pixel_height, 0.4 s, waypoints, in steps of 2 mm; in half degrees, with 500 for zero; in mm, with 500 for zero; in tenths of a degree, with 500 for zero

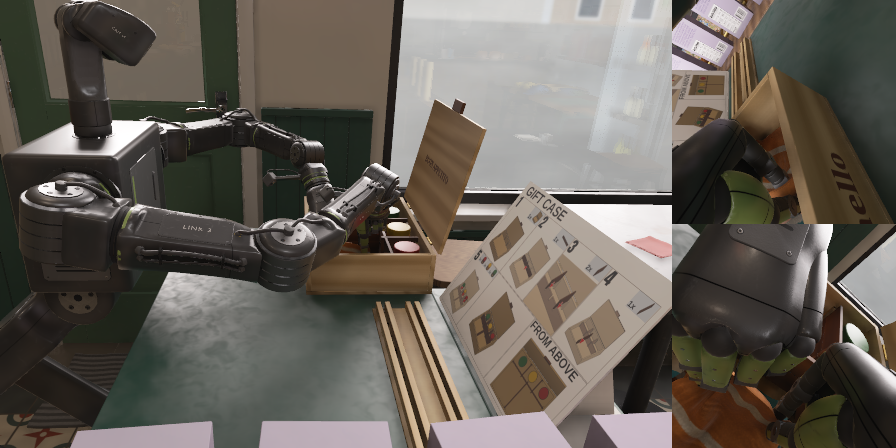R 81 489 1044, 3 100 6, -4 -6 100, 0, tips 14 37 125, 17 51 125, 6 45 63, -10 43 56, -22 42 51. L 3 489 1042, 28 96 0, -18 6 98, 0, tips 14 -39 125, 16 -53 126, 7 -45 63, -11 -43 56, -22 -41 51. Base. Camera 1347, 1 38 92, 100 -4 0

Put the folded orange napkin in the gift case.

R362249424500500500500t503522492i503482492m500500500r500500500l501499501 L328249424500500500500t503479491i505522491m500500500r500500500l501501500
